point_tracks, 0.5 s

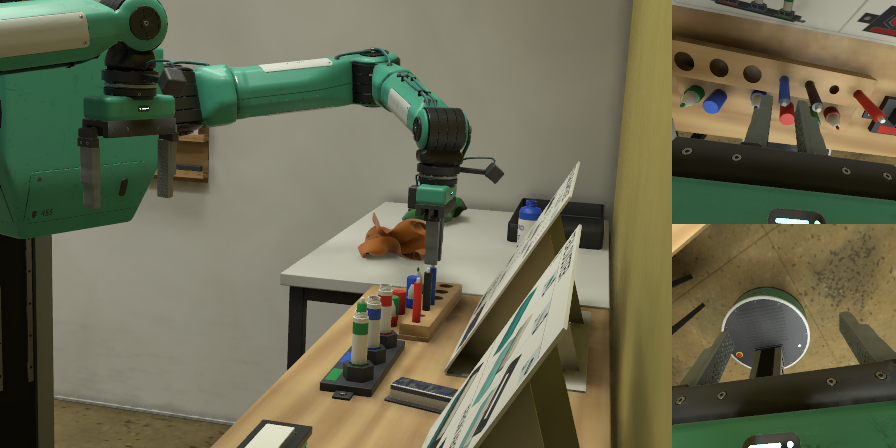R -257 -39 1210, -4 98 19, -58 13 -80, 110. L 161 52 1604, -4 98 19, -28 17 -94, 24. Base. Camera 453, 4 -98 -19
0: (129.2, 95.0, 1.188)
1: (166.8, 186.7, 1.262)
2: (88.0, 197.3, 1.158)
10: (436.6, 182.5, 1.581)
11: (429.6, 257.0, 1.583)
12: (434.6, 251.7, 1.624)
base: (0.000, 0.000, 0.000)

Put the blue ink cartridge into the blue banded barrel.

0: (129.4, 94.9, 1.188)
1: (166.9, 186.5, 1.263)
2: (88.1, 197.2, 1.158)
10: (436.1, 193.3, 1.584)
11: (429.2, 267.7, 1.586)
12: (434.3, 262.1, 1.627)
